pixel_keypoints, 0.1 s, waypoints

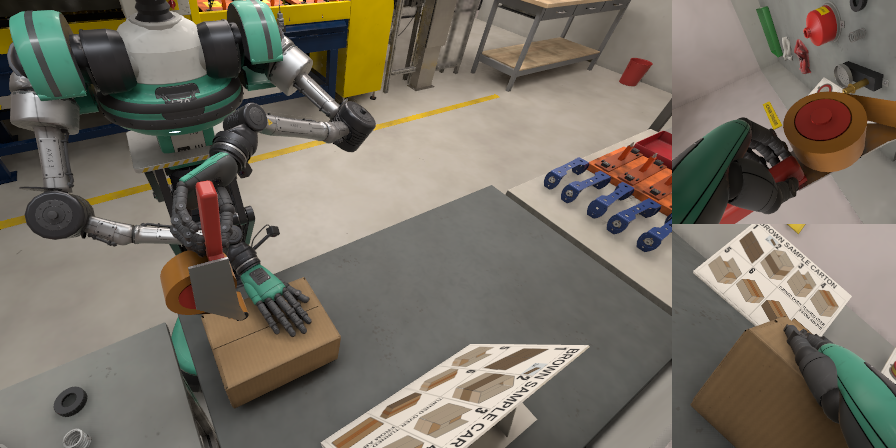R -122 218 835, 26 88 39, 63 16 -76, 29, tips 54 104 74, 26 144 97, 4 154 101, -18 146 97, -40 123 85. L -182 27 533, 38 86 -34, 91 -29 28, 16, tips 16 -37 124, 22 -69 125, 5 -67 125, -12 -64 121, -28 -66 109. Base. Camera 796, 7 -71 -70

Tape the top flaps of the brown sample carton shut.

R431579508442636506451646513t502498501i500498501m500499501r500499500l500499501 L313464472334566468318572476t503473488i499514496m500510497r500504499l500500500 B500500500
